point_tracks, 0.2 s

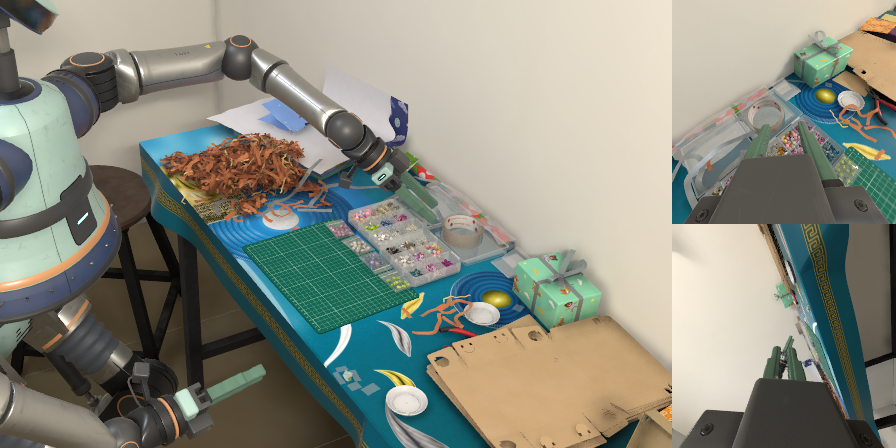R -123 230 1403, 78 -33 53, -34 49 80, 9. L 181 -29 1762, 72 63 31, -12 55 -83, 40. Camera 1808, 4 -83 -56
0: (185.3, 407.9, 1.339)
1: (256.5, 370.4, 1.391)
2: (251.4, 377.3, 1.414)
10: (385.5, 167.6, 1.725)
11: (428.8, 216.6, 1.737)
12: (430.1, 199.7, 1.787)

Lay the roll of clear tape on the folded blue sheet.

0: (185.4, 407.9, 1.339)
1: (256.6, 370.4, 1.391)
2: (251.4, 377.4, 1.415)
10: (385.7, 167.9, 1.726)
11: (429.0, 216.9, 1.737)
12: (430.4, 199.9, 1.787)
